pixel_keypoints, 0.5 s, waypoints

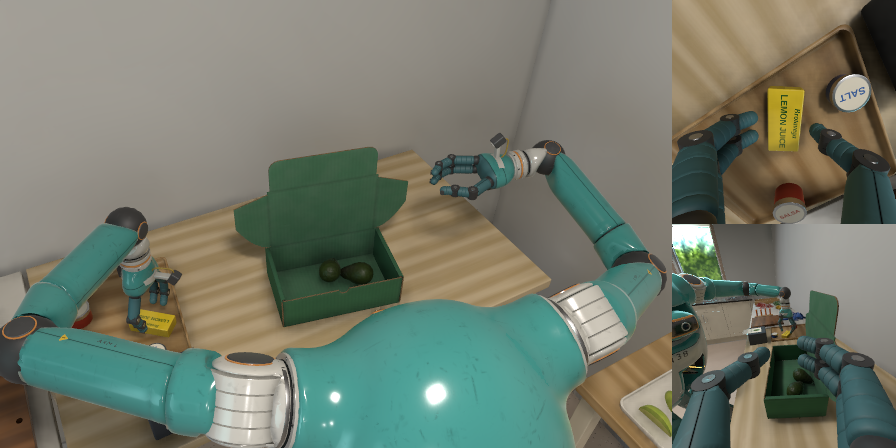R 214 -83 1228, -96 23 -17, -28 -64 71, 30, tips 0 -24 145, 12 22 146, -12 23 147. L -378 180 1243, -2 74 67, -21 65 -73, 57, tips 0 37 146, 12 -36 146, -12 -37 147. Base. Camera 1028, 3 -74 -67

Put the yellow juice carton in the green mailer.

R659417500611449498599425502t500500500i500500500m500500500 L306584515310662516325624512t500498500i500502500m500502500 B500500500
